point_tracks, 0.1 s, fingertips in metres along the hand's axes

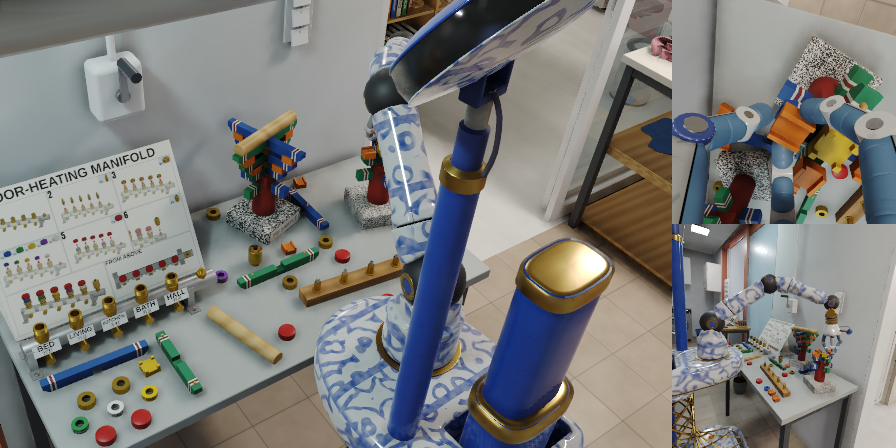R 106 -223 1859, -15 63 76, 30 77 -57, 27, tips 0 -18 146, 21 10 146, -20 10 146. Base. Camera 1964, 9 -76 -64
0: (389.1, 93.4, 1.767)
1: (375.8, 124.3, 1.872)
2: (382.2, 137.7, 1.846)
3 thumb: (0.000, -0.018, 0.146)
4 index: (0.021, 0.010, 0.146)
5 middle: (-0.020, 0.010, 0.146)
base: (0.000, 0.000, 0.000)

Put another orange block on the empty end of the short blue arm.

0: (387.6, 94.2, 1.767)
1: (375.4, 126.8, 1.868)
2: (379.6, 136.1, 1.851)
3 thumb: (0.000, -0.019, 0.146)
4 index: (0.016, 0.009, 0.145)
5 middle: (-0.016, 0.009, 0.145)
